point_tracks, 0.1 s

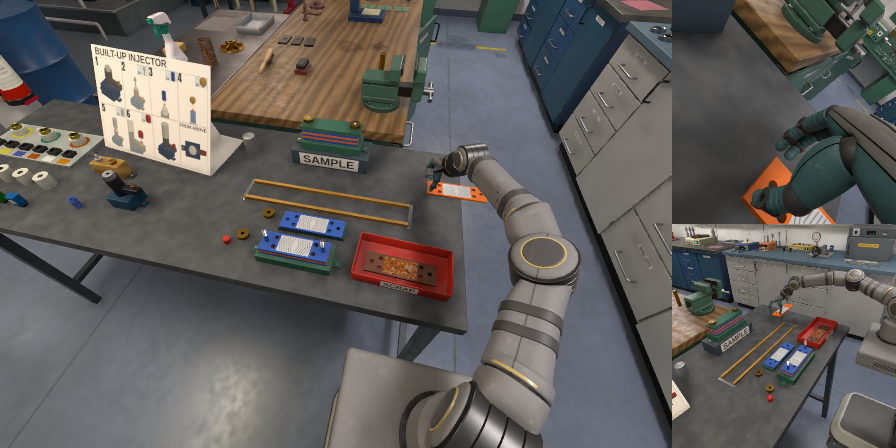R 290 -131 882, -10 58 81, 4 -81 59, 42, tips 12 12 105, 18 67 105, 4 67 106. Base. Head 13 52. Camera 647, 0 -61 -79
0: (444.9, 149.8, 0.785)
1: (430.7, 188.0, 0.864)
2: (427.6, 173.4, 0.900)
3: (0.012, 0.012, 0.105)
4: (0.018, 0.067, 0.105)
5: (0.004, 0.067, 0.106)
base: (0.000, 0.000, 0.000)
head: (0.230, 0.910)

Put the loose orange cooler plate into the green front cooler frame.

0: (457.2, 150.6, 0.780)
1: (442.9, 192.3, 0.850)
2: (439.4, 171.8, 0.903)
3: (0.012, -0.002, 0.105)
4: (0.018, 0.079, 0.105)
5: (0.004, 0.079, 0.105)
head: (0.233, 0.911)
